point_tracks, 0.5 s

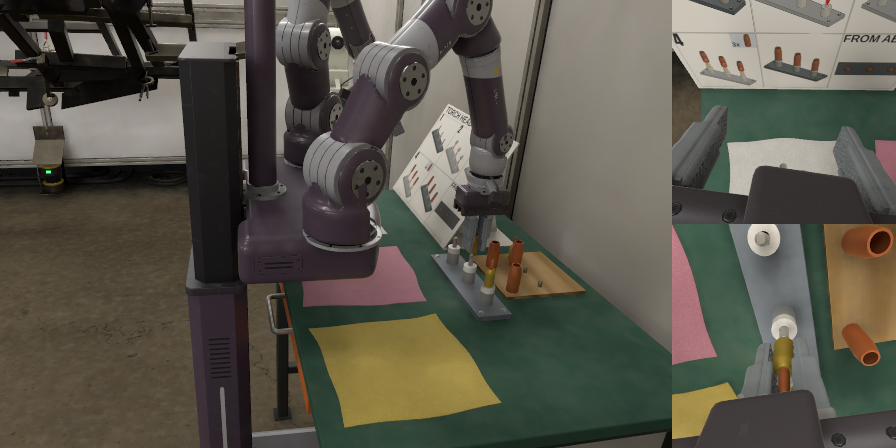R 285 40 1131, -4 91 41, 98 -4 19, 17. L 152 -260 1412, 43 78 47, 4 50 -87, 94. Base. Camera 1414, 4 -91 -41
0: (482.3, 188.1, 1.082)
1: (464.9, 243.0, 1.127)
2: (481.7, 242.2, 1.134)
10: (375.8, 80.4, 1.356)
11: (397.1, 129.9, 1.363)
12: (391.1, 115.0, 1.462)
base: (0.000, 0.000, 0.000)

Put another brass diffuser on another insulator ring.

0: (481.7, 190.1, 1.084)
1: (465.4, 244.8, 1.130)
2: (480.1, 244.1, 1.137)
10: (375.7, 80.3, 1.356)
11: (397.0, 129.9, 1.363)
12: (391.0, 115.0, 1.461)
